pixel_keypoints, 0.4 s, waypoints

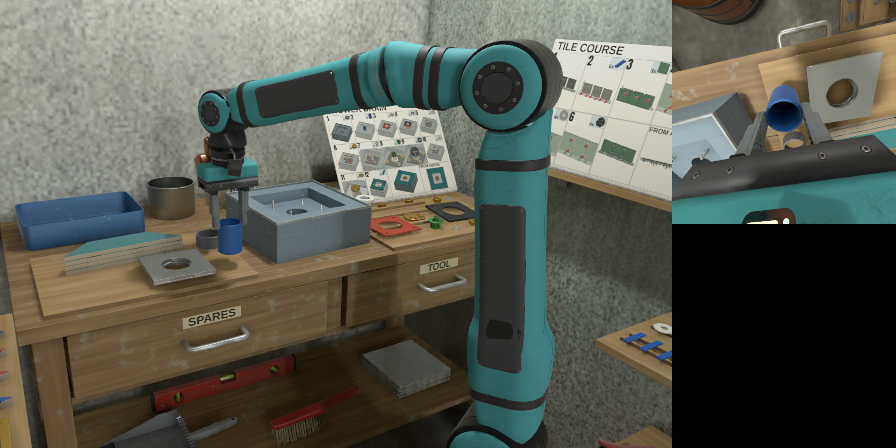R -218 -7 1205, -3 94 34, -85 16 -51, 48. Camera 517, 3 -94 -34

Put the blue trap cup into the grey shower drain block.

R414356531427438528402443532
